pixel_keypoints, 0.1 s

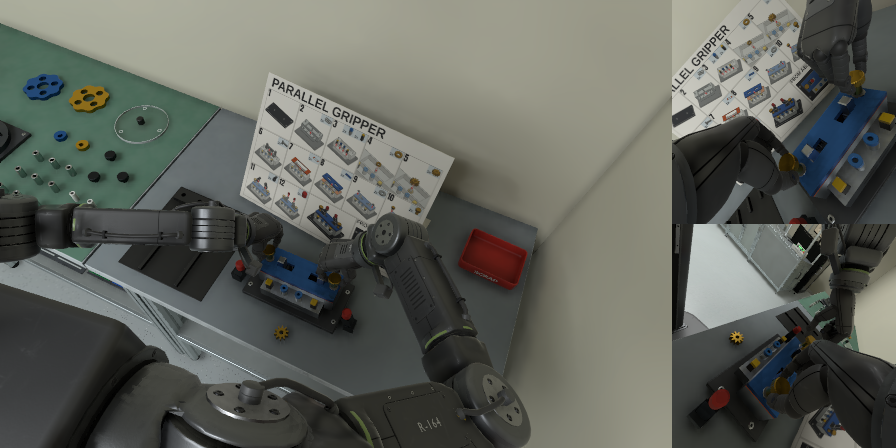R -2 107 858, -4 55 84, -97 -22 10, 10, tips 14 24 104, 13 56 105, 5 37 55, -8 34 50, -18 33 45. L -133 52 882, -6 55 83, -62 63 -47, 10, tips 11 -24 105, 13 -57 106, 5 -37 55, -8 -33 49, -18 -33 44. Base. Camera 876, 6 -54 -84

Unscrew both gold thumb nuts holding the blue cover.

R502534499505582501490577498t500499500i500500500m500500501r500500501l500500500 L428485499429543500437530498t499501500i500499500m500500501r500500500l500500501 B500500500
